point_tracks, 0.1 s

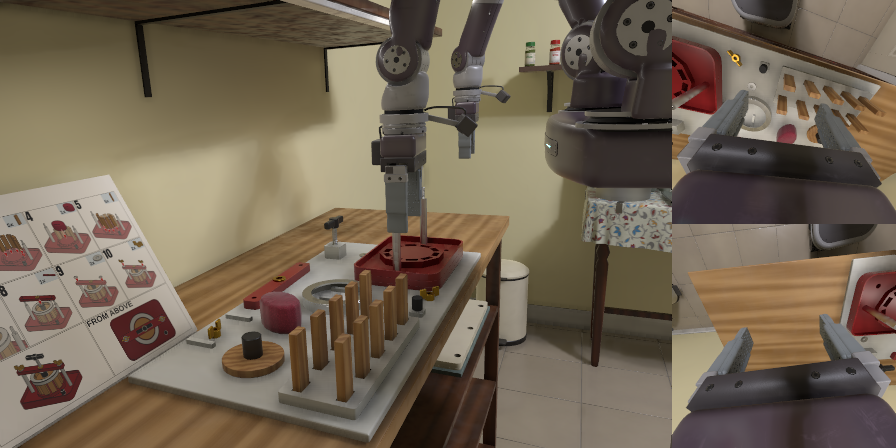R 333 -184 1312, 5 97 24, -33 24 -91, 94. L 104 -12 778, 5 97 24, -33 24 -91, 94. Base. Camera 1222, -5 -97 -24
0: (466.3, 101.9, 1.284)
1: (468.1, 148.0, 1.364)
2: (463.5, 153.0, 1.260)
10: (403.1, 134.3, 0.749)
11: (395.8, 224.1, 0.726)
12: (411.7, 206.7, 0.830)
base: (0.000, 0.000, 0.000)

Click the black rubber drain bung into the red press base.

0: (466.8, 101.7, 1.282)
1: (468.6, 147.8, 1.363)
2: (464.0, 152.8, 1.259)
10: (404.0, 134.0, 0.748)
11: (396.5, 224.0, 0.725)
12: (412.4, 206.5, 0.829)
base: (0.018, -0.006, -0.064)
